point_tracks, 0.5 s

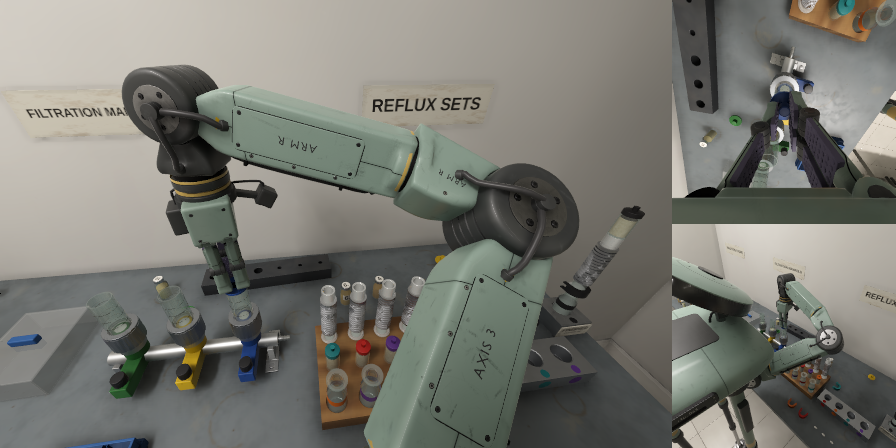R -162 81 402, 0 83 56, 38 51 -77, 12. Base. Camera 1354, 0 -83 -55
0: (210.4, 208.3, 0.335)
1: (230.4, 268.2, 0.414)
2: (231.9, 281.7, 0.390)
base: (0.000, 0.000, 0.000)

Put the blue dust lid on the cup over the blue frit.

0: (210.6, 209.0, 0.335)
1: (230.2, 266.7, 0.418)
2: (232.3, 284.7, 0.386)
